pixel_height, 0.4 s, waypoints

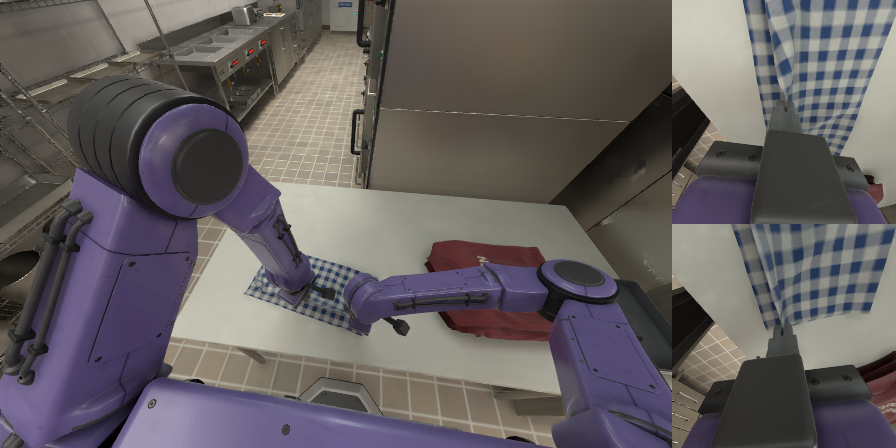R 70 633 197, 4 99 12, 33 -13 94, 2. L -92 633 258, 4 99 13, 52 -13 85, 2. Base. Head 8 50. Camera 690, 0 76 64, 100 0 0

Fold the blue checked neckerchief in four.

R360325033522499492503 L302305032523504493502
